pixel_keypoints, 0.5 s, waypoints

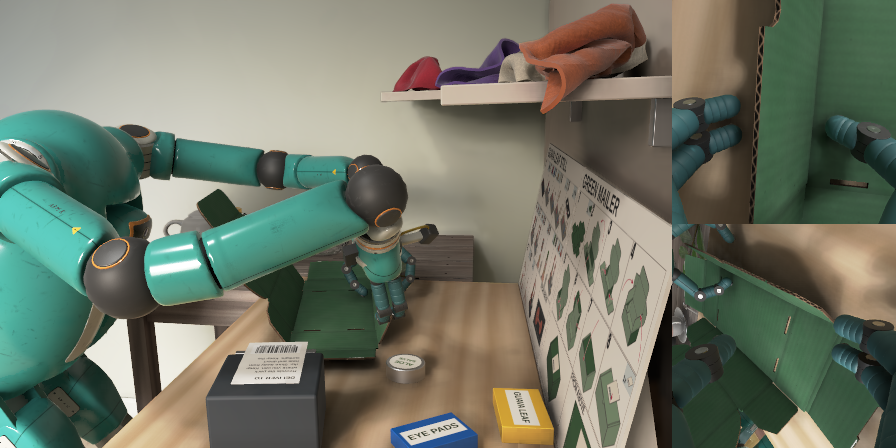R 62 93 883, 6 54 84, 31 79 -53, 70, tips 0 -44 144, 12 43 145, -12 43 145. L 90 128 1134, 13 98 -16, -99 14 3, 58, tips 0 37 136, 12 -37 139, -12 -37 138. Base. Camera 1192, -4 -98 -21

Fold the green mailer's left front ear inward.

R559549548545567542568645542t500500500i500501500m500500500 L537514502525609502567600502t500506502i500500500m500500500 B500500500
